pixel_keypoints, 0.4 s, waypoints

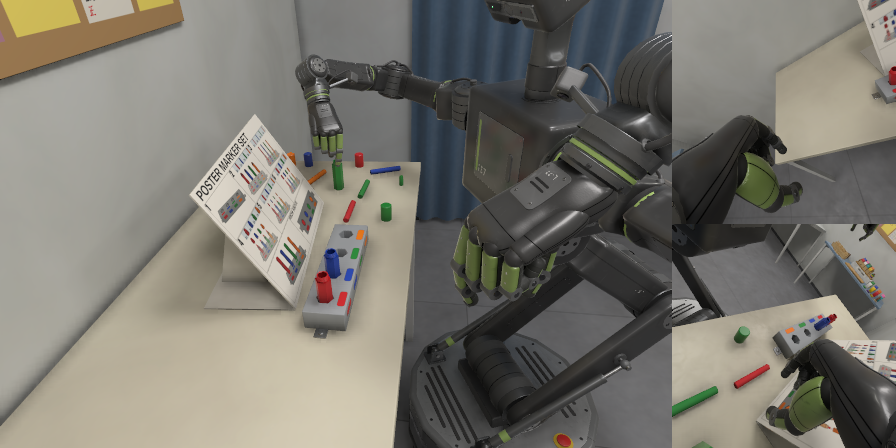R -4 -174 1131, 7 83 55, 28 51 -81, 26, tips 15 18 125, 15 76 126, 6 44 74, -10 40 66, -22 39 59. L 161 65 431, 8 84 54, 99 -14 6, 26, tips 16 -18 124, 15 -76 125, 6 -44 74, -10 -40 66, -22 -39 60. Base. Camera 599, -8 -84 -53

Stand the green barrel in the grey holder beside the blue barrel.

R495324583497383577500392578t500500500i500500500m500500499r500500500l500500500 L678434501687590501637601500t500500500i500500500m500500500r500500499l500500500 B500500500
